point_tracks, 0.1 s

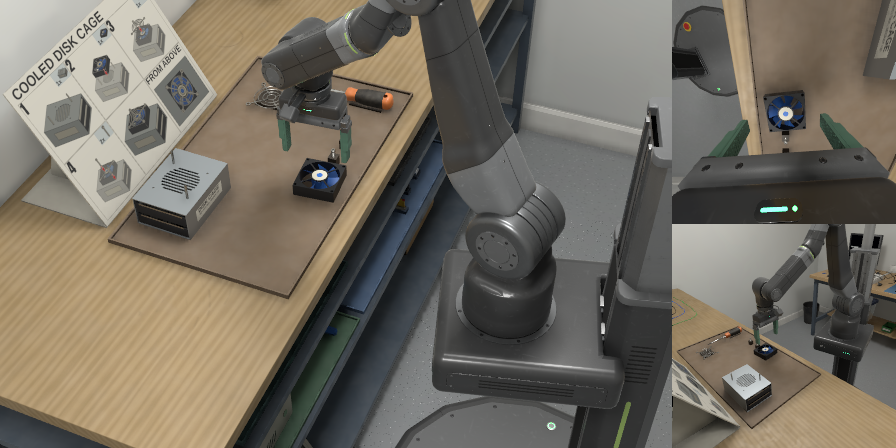R -36 -136 1858, 4 71 70, -94 -21 26, 102. Base. Camera 1317, -3 -71 -70
0: (311.3, 94.6, 1.774)
1: (346.8, 154.3, 1.842)
2: (283.6, 141.6, 1.874)
base: (0.000, 0.000, 0.000)

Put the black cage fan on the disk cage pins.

0: (311.0, 102.2, 1.793)
1: (345.8, 160.5, 1.863)
2: (282.7, 148.1, 1.893)
